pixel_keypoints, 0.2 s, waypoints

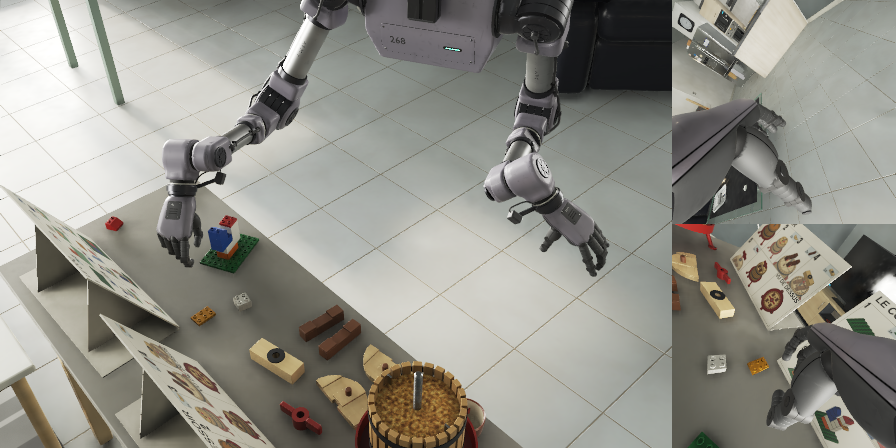R -316 70 1618, 11 77 63, -21 64 -74, 28, tips 16 17 108, 24 75 110, 5 44 74, -11 40 66, -27 38 60. L 502 73 1573, 19 65 73, -78 -36 52, 96, tips 15 12 123, 26 -105 124, 5 -106 125, -16 -106 122, -40 -102 103. Base. Camera 1212, -5 -76 -65

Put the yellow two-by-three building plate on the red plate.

R344483500361535500353557500t500501500i500500500m500500499r500500499l500500500 L733494500706534500756564500 B483458533
